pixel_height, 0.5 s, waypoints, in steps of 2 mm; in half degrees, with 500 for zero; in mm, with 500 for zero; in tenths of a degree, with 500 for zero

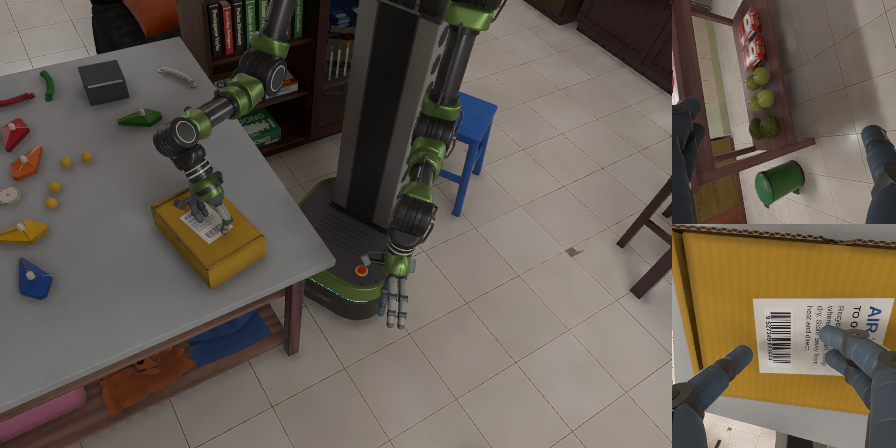R -203 1031 827, 7 100 -5, -79 9 61, 57, tips 0 -35 145, 12 37 147, -12 42 148. L 211 1029 590, -10 62 -78, -5 78 62, 126, tips 0 75 145, 12 -74 146, -12 -74 147. Base. Camera 1886, 7 77 63, 100 -9 0

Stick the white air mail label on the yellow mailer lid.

R200215419507499508494t500500500i500497500m500492499 L387314429500500500499t500500501i500501500m500500500 B500500500
